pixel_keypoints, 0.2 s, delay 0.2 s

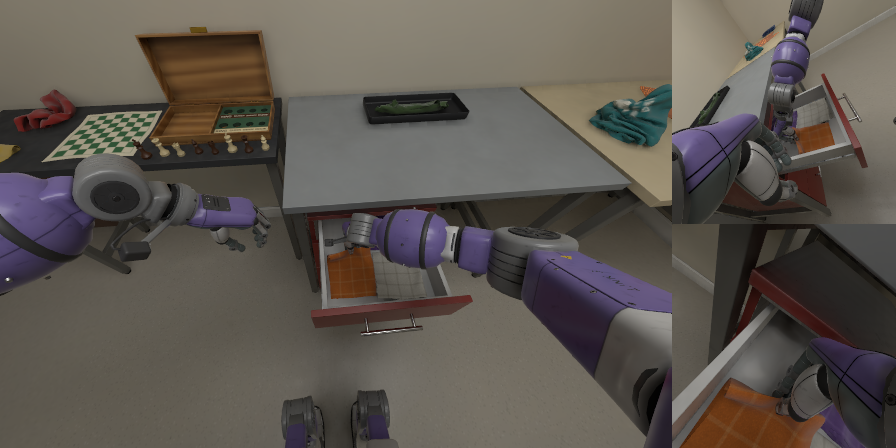R 42 79 726, 2 70 71, -8 -71 70, 0, tips 10 36 125, 22 48 125, 5 54 126, -13 48 122. L -176 40 457, 0 58 82, -91 34 -24, 21, tips 15 -29 124, 21 -65 125, 4 -64 125, -13 -65 122. Base. Head -5 55. Camera 1260, 0 -57 -82

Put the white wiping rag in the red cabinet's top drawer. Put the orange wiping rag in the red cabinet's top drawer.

R513502519511538530511530527t509533485i497483492m500490494r500500500 L390472500402534498424522502t500500500m500500500r500500500 B500500500
